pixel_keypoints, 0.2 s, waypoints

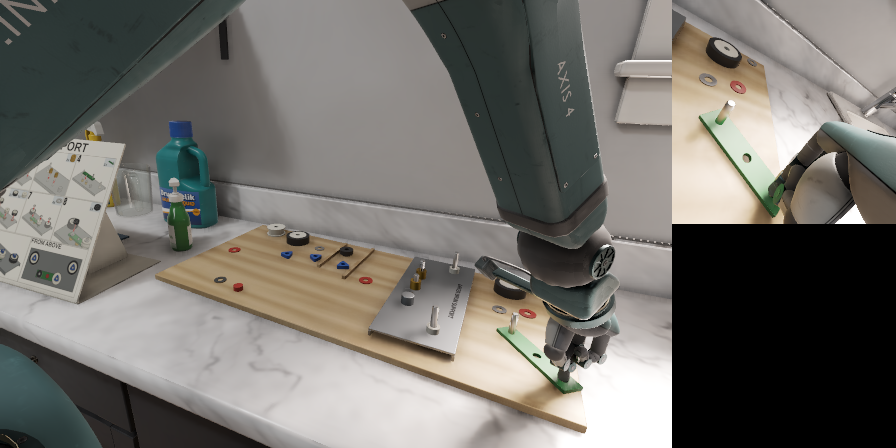R 305 198 471, -3 94 34, 90 -12 42, 0, tips 21 44 80, 18 45 124, 6 44 75. Base. Camera 362, 3 -94 -34

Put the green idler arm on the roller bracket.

R748589554721707550729700550t500501500i498506502m500500500 B500500500
